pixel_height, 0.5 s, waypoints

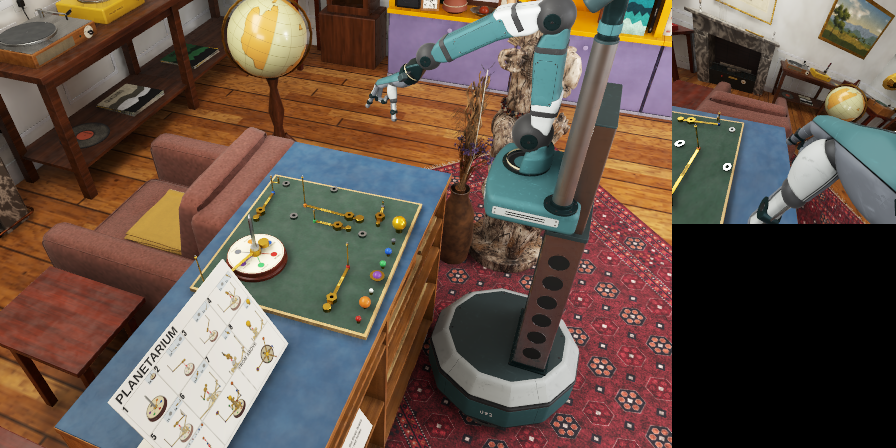R 101 937 1600, -25 94 -22, -66 0 75, 71, tips 15 -13 123, 15 104 124, 6 43 74. Base. Camera 1241, -3 66 75, 100 4 0

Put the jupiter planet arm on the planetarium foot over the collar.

R374125270508479493477t500518502i500483502m500500500 B500500500
